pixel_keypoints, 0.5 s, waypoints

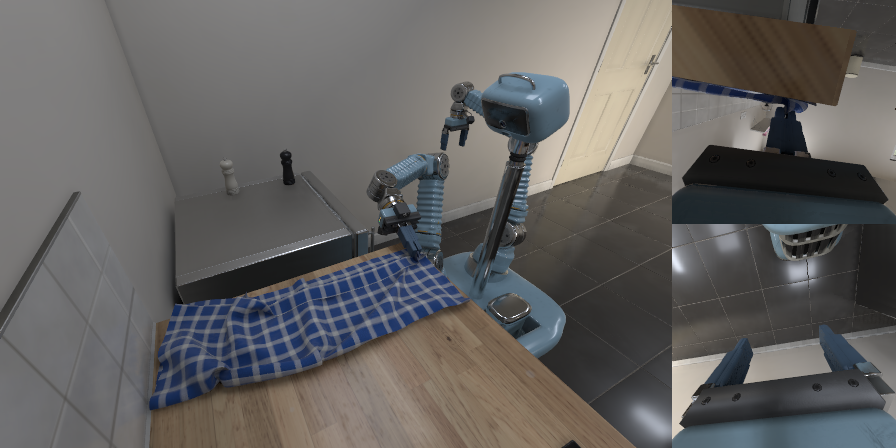R 522 -352 1359, 4 84 55, -91 25 -33, 94. L 189 61 733, 26 75 -61, 96 -17 20, 2. Camera 1405, -4 -83 -55

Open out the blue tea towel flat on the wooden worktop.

R620340500625378500605385500 L557474508580526513570529512
